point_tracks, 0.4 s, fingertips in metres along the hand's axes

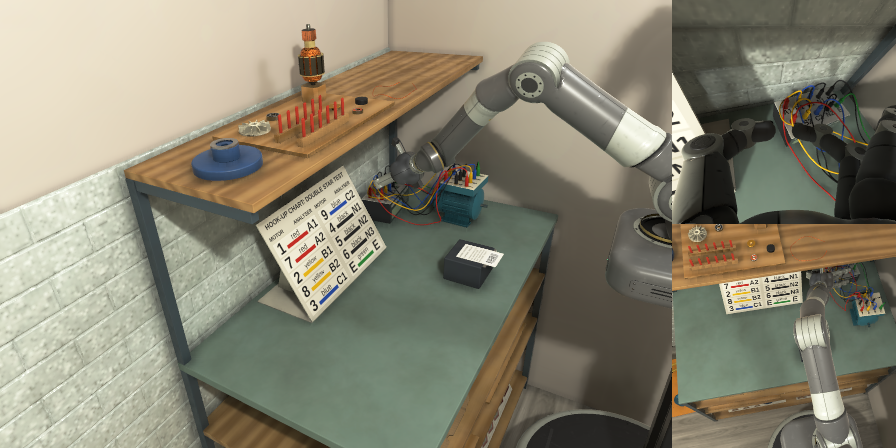R 166 -147 1689, -43 17 89, 78 -42 46, 20, tips 0 -23 158, 30 125 157, 0 20 160, -30 124 157. Base. Camera 910, -6 -87 -49
0: (405.8, 168.3, 1.582)
1: (381.2, 180.3, 1.680)
2: (390.2, 175.6, 1.698)
3 thumb: (0.000, -0.023, 0.158)
4 index: (0.030, 0.125, 0.157)
5 middle: (0.000, 0.020, 0.160)
6 ring: (-0.030, 0.124, 0.157)
base: (0.000, 0.000, 0.000)

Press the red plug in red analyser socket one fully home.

0: (394.7, 166.8, 1.633)
1: (372.5, 178.0, 1.734)
2: (381.8, 173.5, 1.751)
5 middle: (0.000, 0.021, 0.160)
